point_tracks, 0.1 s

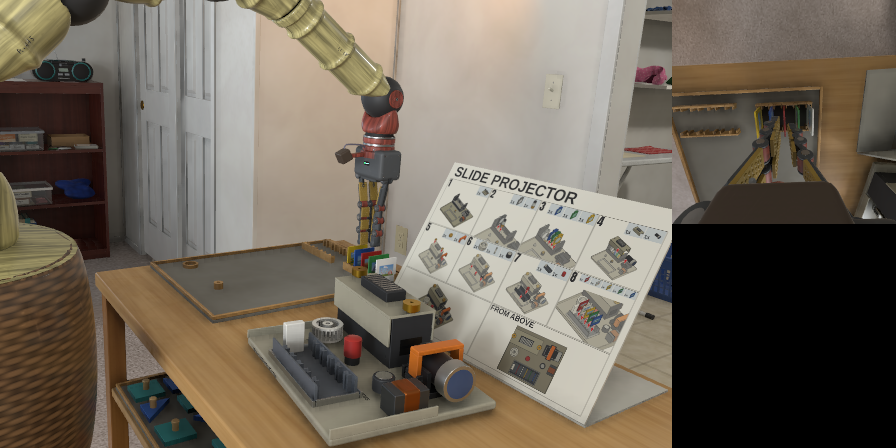R 73 25 1331, -6 97 23, 54 23 -81, 12. Base. Camera 435, 5 -97 -24
0: (375.3, 176.9, 1.303)
1: (366.2, 233.2, 1.344)
2: (375.5, 237.0, 1.318)
base: (0.000, 0.000, 0.000)

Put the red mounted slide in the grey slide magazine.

0: (374.7, 179.0, 1.304)
1: (366.0, 235.1, 1.346)
2: (375.2, 239.0, 1.320)
